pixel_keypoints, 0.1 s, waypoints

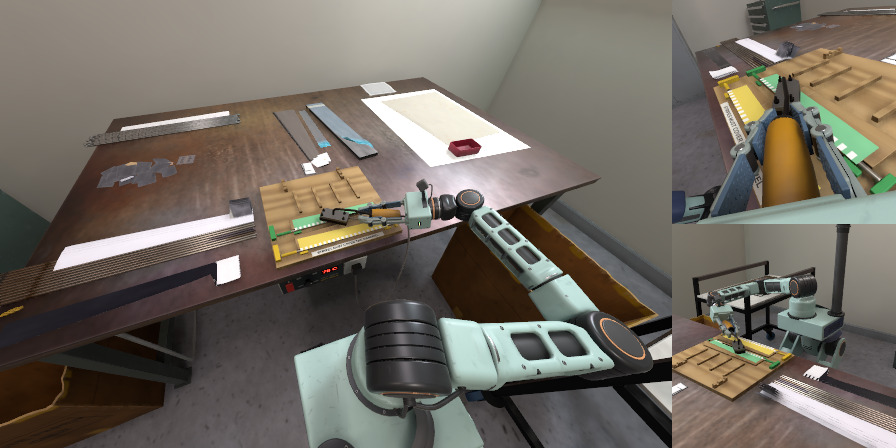R 89 -27 684, -96 8 28, 10 -81 57, 30. Base. Head -18 50. Camera 1368, 0 -64 -77

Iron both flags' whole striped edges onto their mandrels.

R568480500528489514528482489 B501500500 E503500
